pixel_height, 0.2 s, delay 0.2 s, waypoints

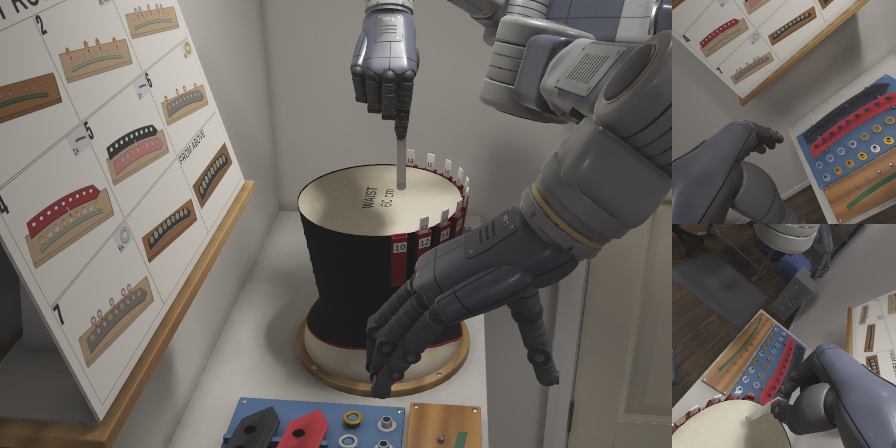R 64 344 912, 0 100 4, -13 4 -99, 0, tips 15 39 124, 17 51 126, 7 45 63, -10 42 56, -22 42 51. L 79 365 461, 0 100 0, 99 0 -14, 96, tips 15 12 123, 21 -106 124, 4 -106 125, -13 -107 122, -28 -104 102. Base. Camera 728, -2 46 89, 100 5 0

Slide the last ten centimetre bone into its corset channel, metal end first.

R401161357501481501500t502511497i502490496m500499501r500500500l501499500 L465368362500500500500 B501500500
